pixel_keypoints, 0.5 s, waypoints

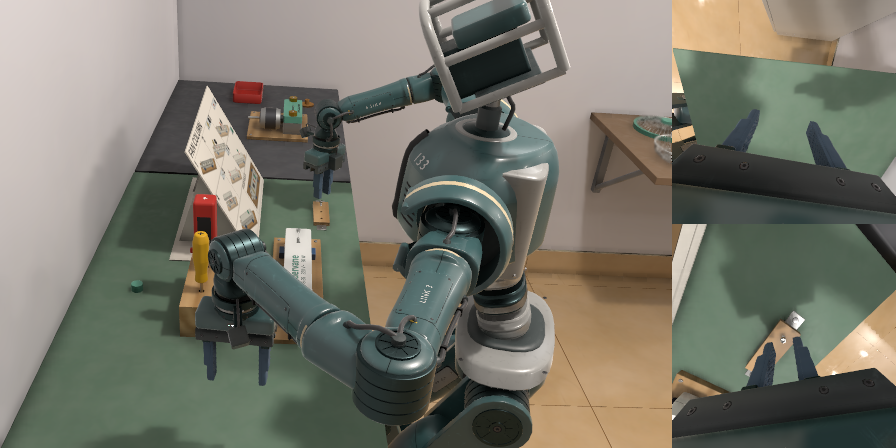R -35 -84 1812, -8 87 49, 61 -35 71, 26. L -148 223 1062, -6 87 48, -99 -9 4, 66. Base. Camera 862, 8 -87 -49

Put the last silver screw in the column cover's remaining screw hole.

R488396505480463506489457503 L401623500 B500500500
